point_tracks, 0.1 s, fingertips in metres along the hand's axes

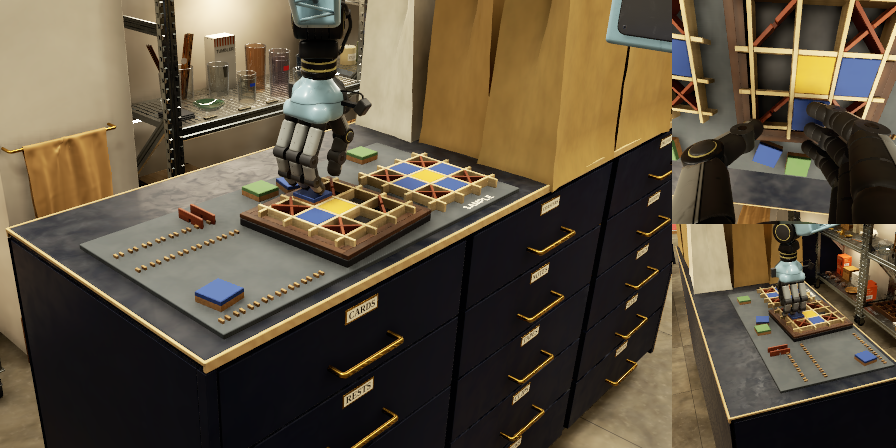R -29 -94 1366, 0 89 45, -63 35 -70, 55, tips 0 -40 176, 30 38 178, 0 38 178, -30 38 178. Base. Camera 574, 2 -91 -42
0: (318.3, 105.7, 1.312)
1: (332.0, 164.1, 1.392)
2: (305.0, 176.8, 1.340)
3 thumb: (0.000, -0.040, 0.176)
4 index: (0.030, 0.038, 0.178)
5 middle: (0.000, 0.038, 0.178)
6 ring: (-0.030, 0.038, 0.178)
base: (0.000, 0.000, 0.000)

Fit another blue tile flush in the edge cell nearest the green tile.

0: (317.8, 110.7, 1.315)
1: (331.7, 168.5, 1.396)
2: (304.7, 181.5, 1.344)
5 middle: (0.000, 0.039, 0.178)
6 ring: (-0.030, 0.038, 0.179)
